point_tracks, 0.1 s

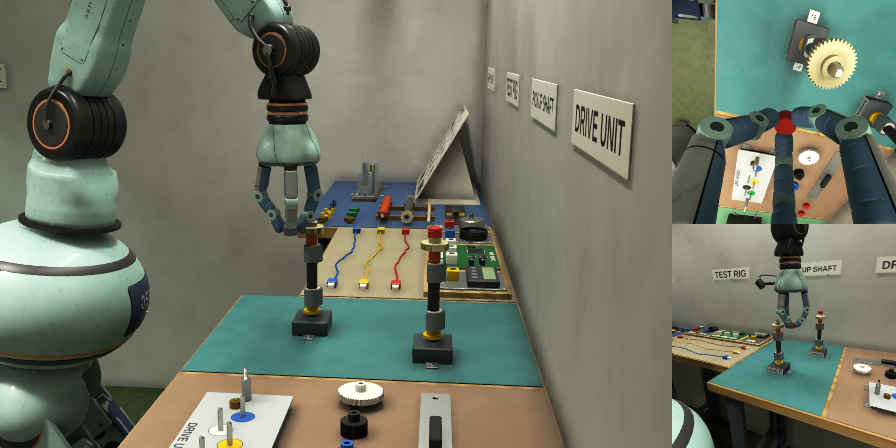R -69 0 1199, 0 98 19, 93 7 -37, 14, tips 0 -14 146, 14 8 146, -14 8 146. Base. Camera 1230, 0 -98 -20
0: (287.0, 142.0, 1.177)
1: (277.8, 222.5, 1.206)
2: (298.9, 224.1, 1.193)
3: (0.000, -0.014, 0.146)
4: (0.014, 0.008, 0.146)
5: (-0.014, 0.008, 0.146)
base: (0.000, 0.000, 0.000)

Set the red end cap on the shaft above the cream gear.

0: (298.9, 112.9, 1.196)
1: (293.7, 192.9, 1.224)
2: (306.0, 193.7, 1.216)
3: (0.000, -0.005, 0.141)
4: (0.002, 0.001, 0.139)
5: (-0.002, 0.001, 0.139)
